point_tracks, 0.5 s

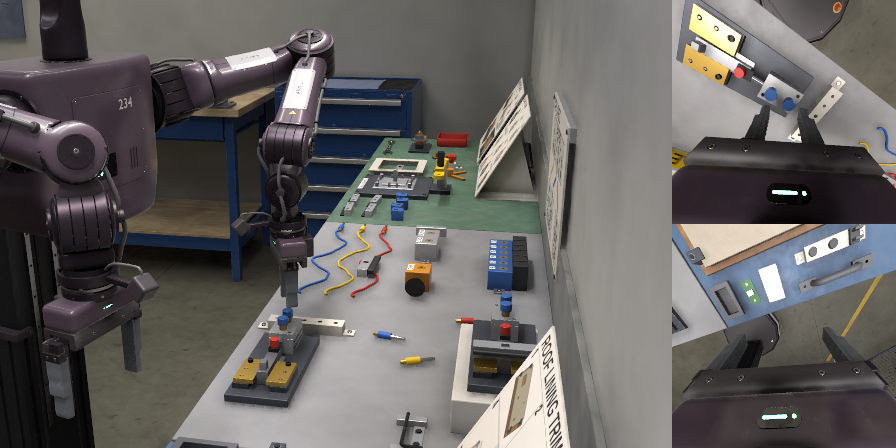R -287 194 971, 0 95 31, -43 28 -86, 110. L -87 132 1476, 0 95 31, -26 -30 92, 40. Base. Camera 694, -1 -95 -31
0: (89.5, 291.1, 0.934)
1: (134.0, 359.1, 1.027)
2: (60.7, 407.7, 0.916)
10: (286.6, 233.0, 1.439)
11: (284.8, 288.3, 1.503)
12: (291.4, 300.7, 1.448)
base: (0.000, 0.000, 0.000)

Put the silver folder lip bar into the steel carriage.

0: (90.5, 290.3, 0.935)
1: (134.7, 358.4, 1.028)
2: (61.6, 406.7, 0.917)
10: (306.0, 219.5, 1.515)
11: (290.8, 274.8, 1.569)
12: (323.1, 281.7, 1.535)
